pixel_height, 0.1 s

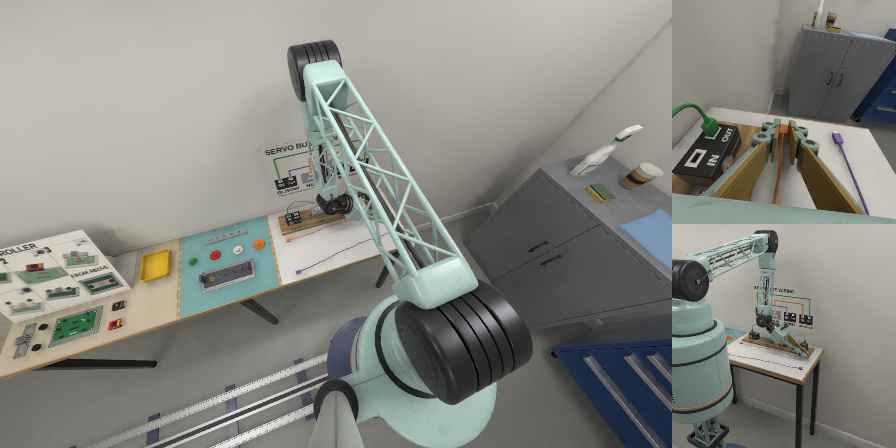R 237 932 674, 79 54 28, 34 0 -94, 15. Base. Head -17 58. Camera 967, 0 85 53, 100 0 0

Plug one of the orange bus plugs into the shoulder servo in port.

R381206062500500500485 B500500500
